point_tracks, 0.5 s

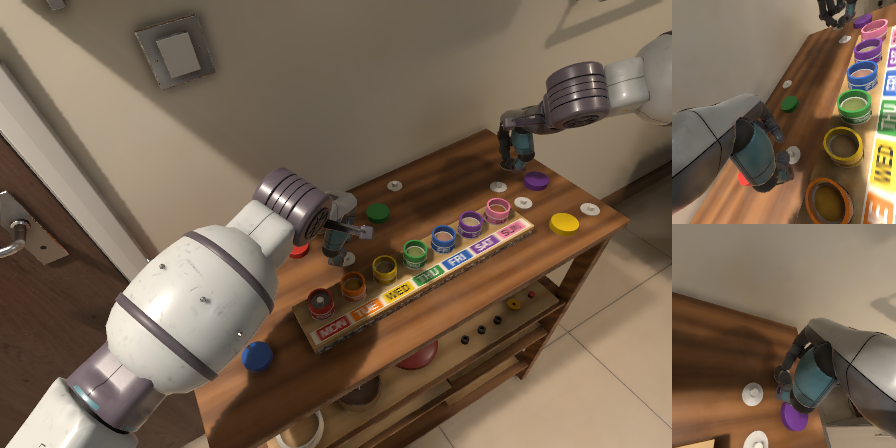R 385 -136 866, 11 68 73, -3 -73 68, 0, tips 24 45 134, 27 70 136, 8 54 84. L 14 46 748, 11 68 72, -24 73 -65, 7, tips 24 -39 133, 26 -78 136, 9 -54 93. Camera 609, -11 -68 -73
0: (521.4, 114.1, 0.778)
1: (510.3, 164.6, 0.859)
2: (507.3, 159.0, 0.872)
3: (0.024, 0.045, 0.134)
4: (0.027, 0.070, 0.136)
5: (0.008, 0.054, 0.084)
10: (335.4, 202.0, 0.661)
11: (340.5, 252.5, 0.739)
12: (343.7, 241.8, 0.757)
13: (0.024, -0.039, 0.133)
14: (0.026, -0.078, 0.136)
15: (0.009, -0.054, 0.093)

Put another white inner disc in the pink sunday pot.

0: (518.2, 127.2, 0.681)
1: (506.2, 182.8, 0.761)
2: (502.9, 176.2, 0.775)
3: (0.025, 0.050, 0.131)
4: (0.028, 0.064, 0.133)
5: (0.009, 0.055, 0.078)
10: (335.1, 202.1, 0.661)
11: (340.3, 252.6, 0.739)
12: (343.5, 241.8, 0.757)
